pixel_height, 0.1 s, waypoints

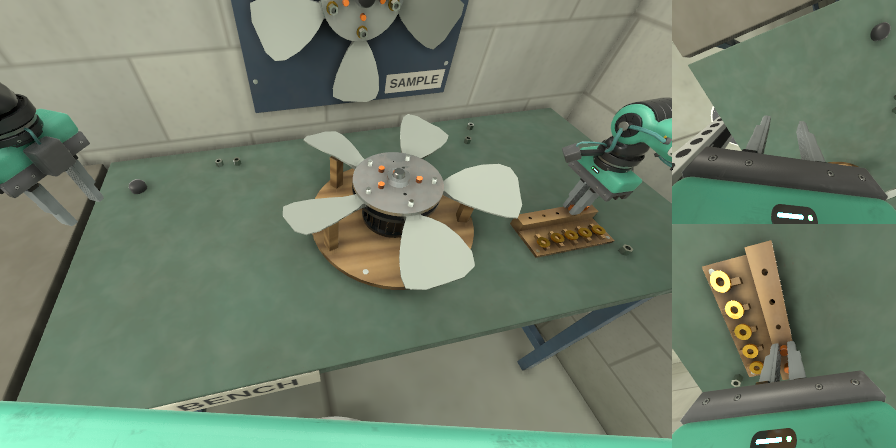R 528 498 470, 0 100 0, -18 0 98, 11. L -376 327 310, 0 100 0, 30 0 96, 40. Base. Head 3 50. Camera 532, 0 77 64, 100 0 0

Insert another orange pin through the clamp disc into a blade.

R577192071500501500489 L078204205500500500500 B500501500 E499500
